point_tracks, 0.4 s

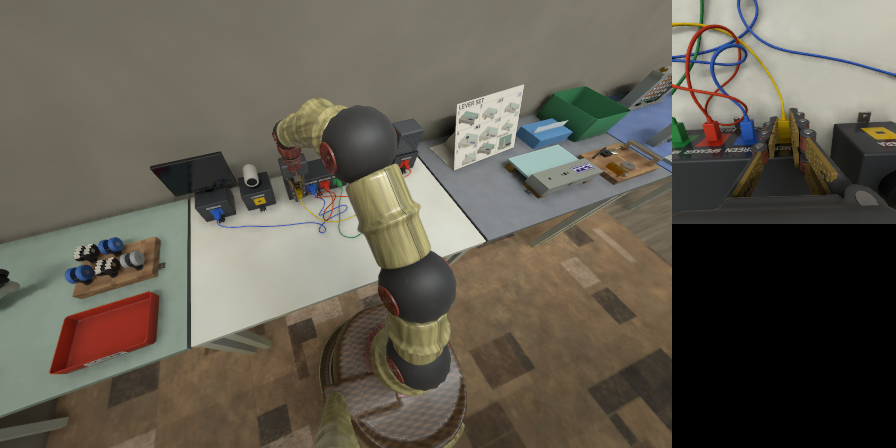R -149 -122 905, -1 53 85, -94 28 -18, 18. Base. Camera 749, 0 -54 -84
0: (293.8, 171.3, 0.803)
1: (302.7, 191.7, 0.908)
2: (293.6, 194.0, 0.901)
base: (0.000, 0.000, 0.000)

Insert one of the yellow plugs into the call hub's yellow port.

0: (293.7, 171.0, 0.802)
1: (304.1, 190.9, 0.909)
2: (292.1, 194.1, 0.900)
